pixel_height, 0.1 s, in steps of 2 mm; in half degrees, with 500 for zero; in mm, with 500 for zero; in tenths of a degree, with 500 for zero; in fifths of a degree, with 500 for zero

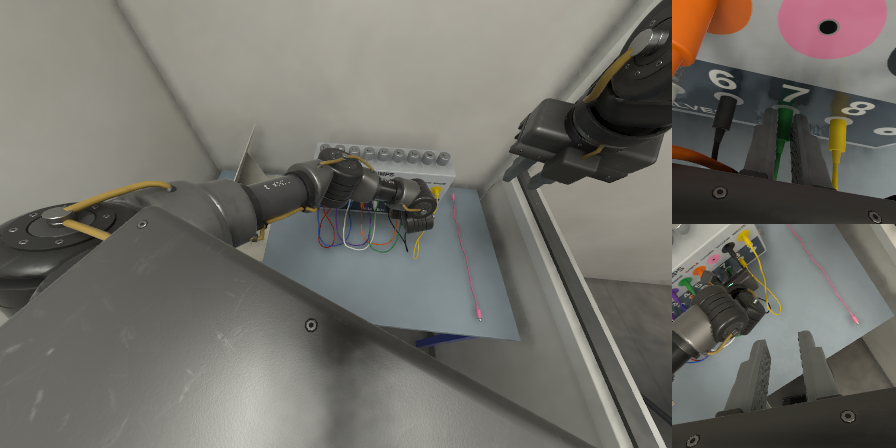R 292 258 245, 16 94 31, 88 1 -47, 25. L 244 674 492, 8 70 71, 99 0 -11, 13. Base. Head 28 58. Camera 1609, 0 85 53, 100 0 0

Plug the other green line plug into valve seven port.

R522176675500500500500 L400207467500499500494 B500500500 E500499
